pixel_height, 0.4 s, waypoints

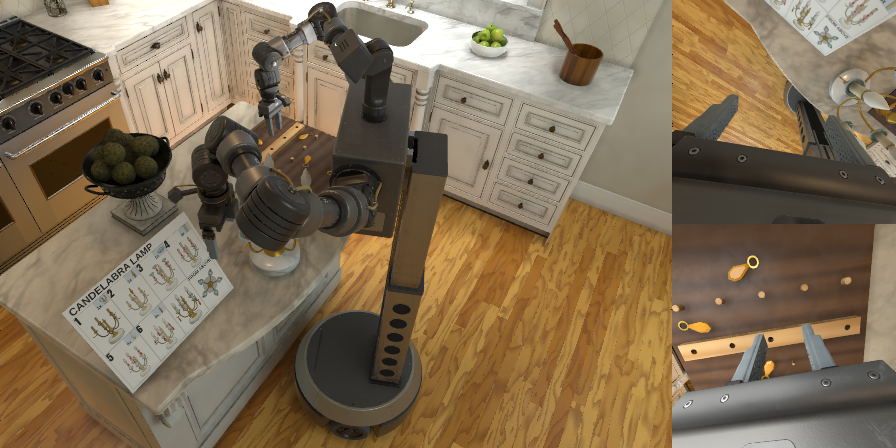R -189 1178 1605, 9 99 -14, -45 -9 -89, 46. L -233 900 809, 0 100 0, 15 0 99, 110. Base. Camera 1341, 3 73 69, 100 -4 0

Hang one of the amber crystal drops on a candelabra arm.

R260130085499552486500 L221234441 B500500500
